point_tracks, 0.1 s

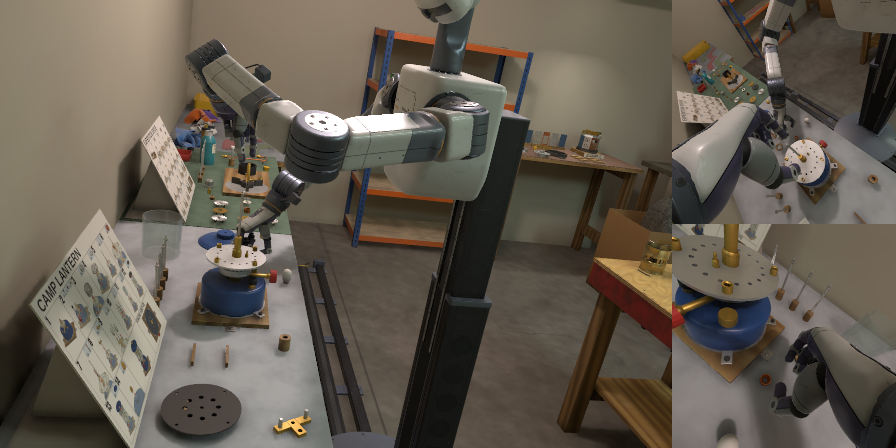R -229 91 1597, -5 99 12, -90 1 -43, 20, tips 16 22 106, 17 69 107, 6 44 74, -10 40 65, -22 39 59. L -194 -153 1278, 6 96 28, -23 28 -93, 28, tips 15 -17 124, 15 -76 125, 6 -43 74, -10 -40 66, -22 -39 59. Base. Camera 1538, 15 -93 -33
0: (251.9, 212.8, 1.582)
1: (257.6, 256.4, 1.605)
2: (243.6, 256.9, 1.588)
3: (0.016, 0.022, 0.106)
4: (0.017, 0.069, 0.107)
5: (0.006, 0.044, 0.074)
6: (-0.010, 0.040, 0.065)
7: (-0.022, 0.039, 0.059)
10: (240.3, 96.6, 1.245)
11: (241.8, 154.7, 1.256)
12: (250.0, 151.0, 1.300)
13: (0.015, -0.017, 0.124)
14: (0.015, -0.076, 0.125)
15: (0.006, -0.043, 0.074)
16: (-0.010, -0.040, 0.066)
17: (-0.022, -0.039, 0.059)
base: (0.000, 0.000, 0.000)

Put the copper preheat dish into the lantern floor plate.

0: (251.7, 227.2, 1.586)
1: (256.7, 270.8, 1.605)
2: (243.2, 271.1, 1.591)
3: (0.017, 0.025, 0.106)
4: (0.017, 0.067, 0.107)
6: (-0.010, 0.040, 0.066)
7: (-0.021, 0.039, 0.059)
10: (245.0, 100.0, 1.182)
11: (246.7, 161.1, 1.195)
12: (252.9, 156.5, 1.240)
15: (0.006, -0.044, 0.074)
17: (-0.021, -0.039, 0.059)
